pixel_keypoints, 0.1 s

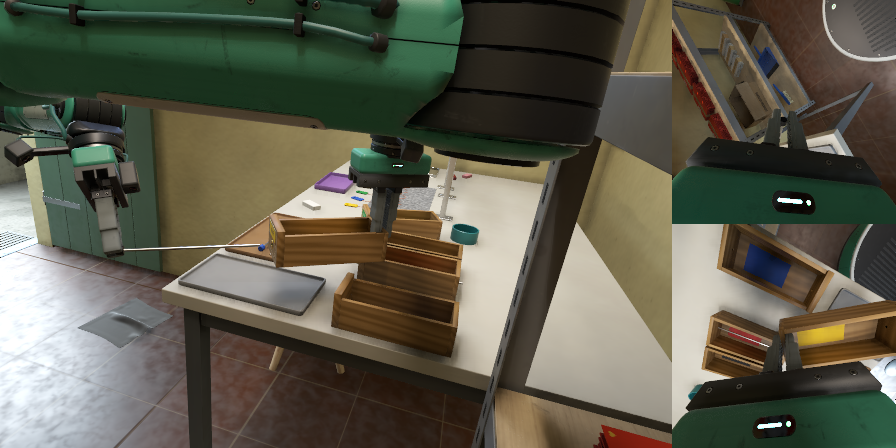R 70 7 661, -9 93 35, -95 2 -31, 6. L -297 29 563, 28 93 -24, -29 32 90, 11. Camera 358, 9 -93 -36

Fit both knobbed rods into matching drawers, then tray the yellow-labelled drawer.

R557392497552506496541506499 L263411500277534492275529508
